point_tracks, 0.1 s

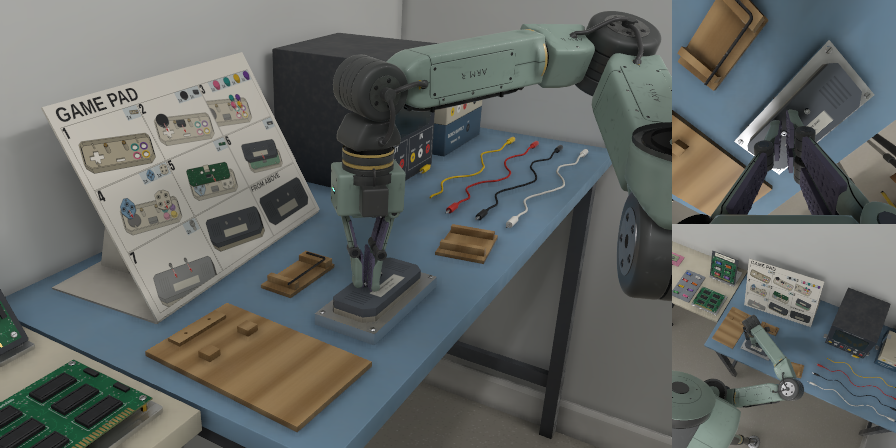R 38 65 926, -1 92 40, 98 -6 17, 5. Base. Camera 487, 0 -91 -41
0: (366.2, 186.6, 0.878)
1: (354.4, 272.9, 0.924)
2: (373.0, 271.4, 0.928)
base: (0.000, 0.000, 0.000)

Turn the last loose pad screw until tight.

0: (369.2, 186.6, 0.878)
1: (359.6, 270.7, 0.930)
2: (374.1, 273.3, 0.923)
